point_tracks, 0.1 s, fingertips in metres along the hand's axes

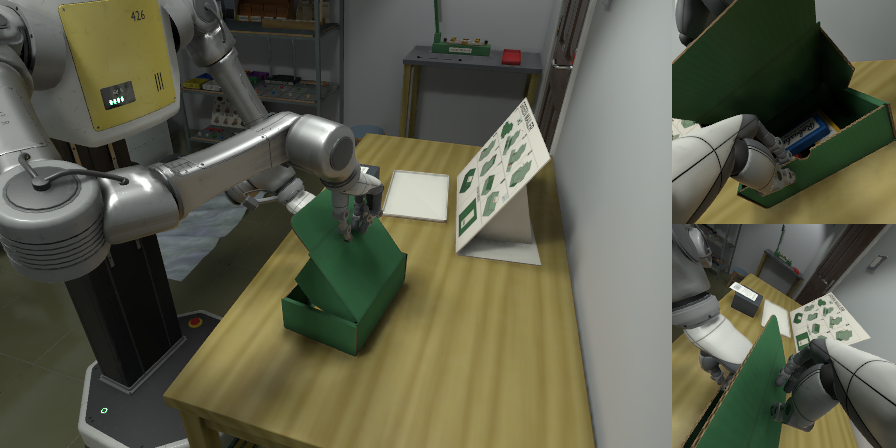R 33 10 839, 0 85 53, 60 -43 68, 22, tips 15 32 134, 26 70 135, 7 69 135, -11 44 71. L -23 74 965, 13 86 48, -91 -9 41, 0, tips 17 -42 135, 26 -56 136, 7 -58 135, -11 -47 60. Base. Camera 1403, 0 -84 -54
0: (353.8, 169.5, 0.775)
1: (346.0, 233.4, 0.825)
2: (358.8, 223.5, 0.853)
3 thumb: (0.015, 0.032, 0.134)
4 index: (0.026, 0.070, 0.135)
5 middle: (0.007, 0.069, 0.135)
6 ring: (-0.011, 0.044, 0.071)
10: (315.4, 208.1, 0.907)
11: (319.9, 257.1, 0.969)
12: (328.4, 258.3, 0.961)
13 thumb: (0.017, -0.042, 0.135)
14 index: (0.026, -0.056, 0.136)
15 middle: (0.007, -0.058, 0.135)
16 ring: (-0.011, -0.047, 0.060)
base: (0.000, 0.000, 0.000)

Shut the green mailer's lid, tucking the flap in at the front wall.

0: (350.3, 171.0, 0.778)
1: (342.6, 234.5, 0.828)
2: (355.6, 224.6, 0.856)
5 middle: (0.007, 0.070, 0.135)
10: (315.4, 208.1, 0.907)
11: (320.0, 257.2, 0.969)
12: (328.4, 258.3, 0.961)
14 index: (0.026, -0.057, 0.136)
15 middle: (0.007, -0.059, 0.135)
